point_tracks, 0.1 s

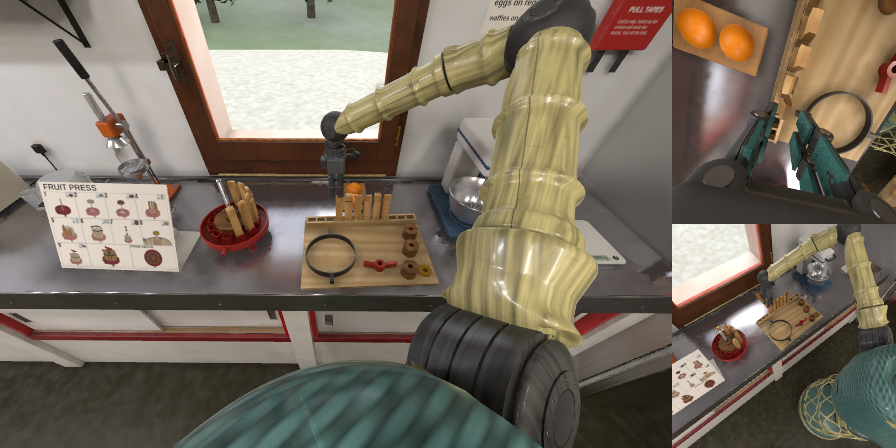R 0 -122 919, 1 70 71, 4 71 -70, 28. Base. Head -40 45. Camera 752, 0 -71 -71
0: (334.6, 159.6, 0.834)
1: (334.8, 184.9, 0.936)
2: (335.4, 193.2, 0.902)
base: (0.000, 0.000, 0.000)
head: (-0.698, 0.785)

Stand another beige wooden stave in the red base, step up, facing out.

0: (334.8, 161.5, 0.840)
1: (334.9, 186.5, 0.942)
2: (335.5, 194.8, 0.908)
head: (-0.696, 0.785)
